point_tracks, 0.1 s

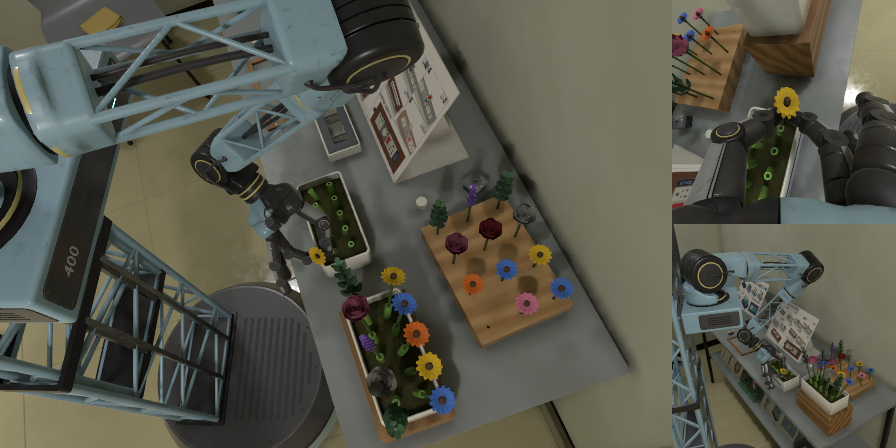R -34 56 1061, 67 66 36, -74 63 22, 0, tips 0 -12 175, 30 100 174, 0 10 178, -30 100 174. Camera 1094, -16 -42 -90
0: (277.7, 211.5, 1.018)
1: (322.2, 247.0, 1.059)
2: (315.1, 253.0, 1.063)
3: (0.000, -0.012, 0.175)
4: (0.030, 0.100, 0.174)
5: (0.000, 0.010, 0.178)
6: (-0.030, 0.100, 0.174)

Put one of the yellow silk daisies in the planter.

0: (279.2, 211.4, 1.024)
1: (323.4, 246.6, 1.065)
2: (316.3, 252.6, 1.070)
3: (0.000, -0.011, 0.174)
5: (0.000, 0.008, 0.177)
